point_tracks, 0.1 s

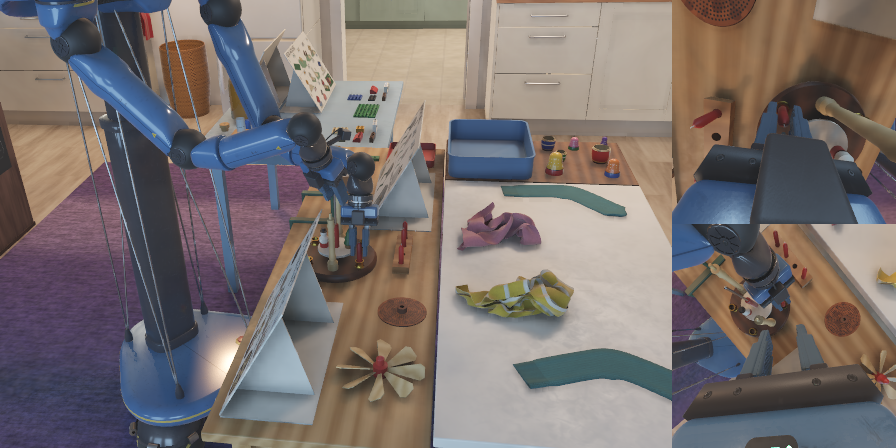R 0 -67 1667, 31 62 72, 78 27 -57, 35. L 61 71 1828, -1 98 19, -99 -4 15, 21. Base. Camera 999, -4 -88 -47
0: (319.0, 160.9, 1.580)
1: (326.2, 192.3, 1.683)
2: (344.1, 198.1, 1.651)
10: (359.0, 205.1, 1.804)
11: (350.5, 249.6, 1.831)
12: (366.0, 250.3, 1.825)
base: (0.000, 0.000, 0.000)

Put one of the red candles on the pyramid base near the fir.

0: (319.1, 160.9, 1.580)
1: (326.3, 192.3, 1.683)
2: (344.2, 198.2, 1.651)
10: (359.0, 205.2, 1.804)
11: (347.7, 249.6, 1.832)
12: (369.0, 250.5, 1.823)
